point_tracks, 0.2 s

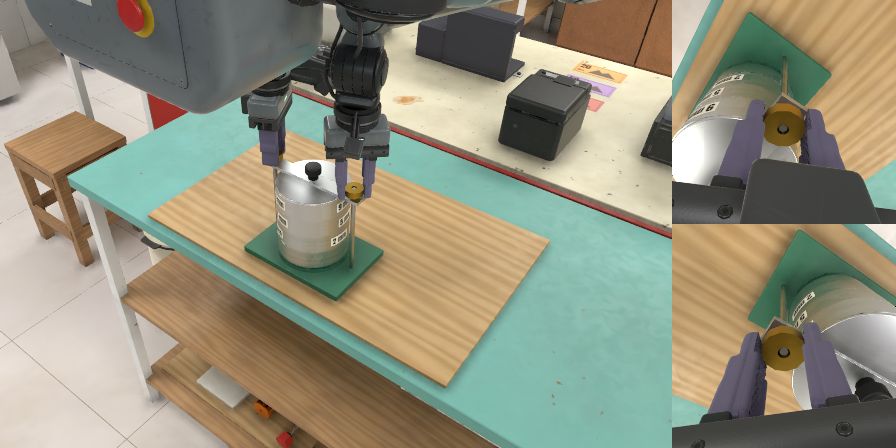R 29 -58 987, -1 77 64, -100 5 -8, 31. L -108 -124 1063, -1 76 64, 19 -63 75, 31. Base. Camera 791, 1 -77 -64
0: (355.8, 122.0, 0.910)
1: (368.7, 186.3, 0.989)
2: (337.4, 187.8, 0.985)
10: (268.9, 88.6, 0.986)
11: (276.7, 143.5, 1.082)
12: (268.8, 159.4, 1.044)
base: (0.000, 0.000, 0.000)

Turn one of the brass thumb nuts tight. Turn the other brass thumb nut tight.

0: (355.1, 122.2, 0.909)
1: (373.5, 187.2, 0.987)
2: (332.6, 187.0, 0.986)
10: (269.5, 88.5, 0.986)
11: (280.0, 141.4, 1.087)
12: (266.3, 161.4, 1.039)
